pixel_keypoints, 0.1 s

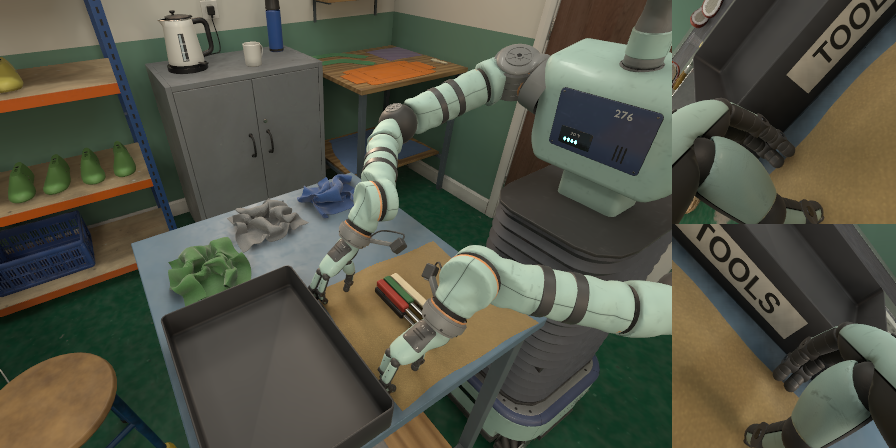R -2 136 747, 1 80 61, -85 32 -41, 39, tips 13 13 105, 18 65 105, 3 66 105. L 107 240 604, 2 80 61, 85 -33 41, 40, tips 12 -13 104, 17 -66 106, 3 -66 106. Base. Camera 576, -1 -80 -60

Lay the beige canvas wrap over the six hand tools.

R497533502512592503483611500t500500500i500500500m500500500 L572653504580708505549738502t500500500i500500500 B500500500
